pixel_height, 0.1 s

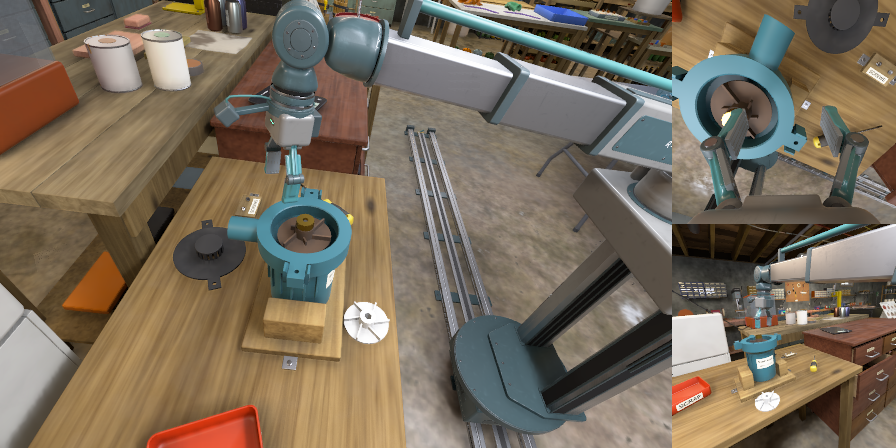R -58 342 452, -11 99 -8, -45 2 89, 77. Base. Camera 607, 8 69 72, 99 -11 0

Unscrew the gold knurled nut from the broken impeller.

R300194274507507489500 B500500500
